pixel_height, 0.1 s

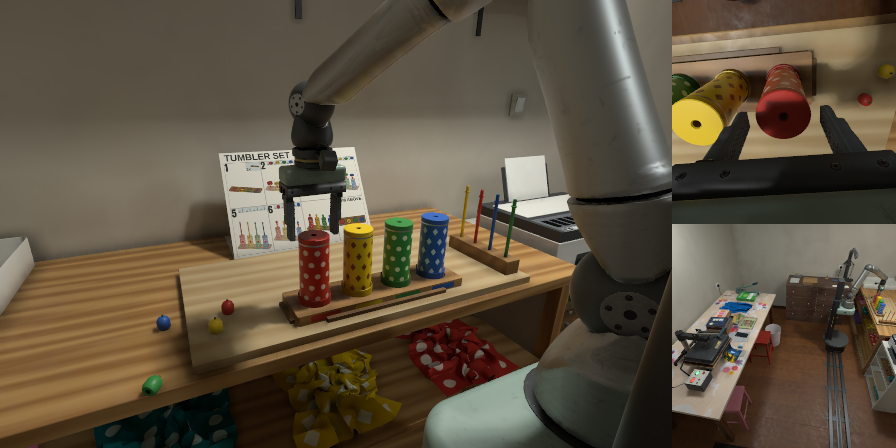R -40 236 648, 0 100 1, -91 0 -42, 75. Base. Camera 419, 0 33 95, 100 -1 0

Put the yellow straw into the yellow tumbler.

R323214208 B500500500
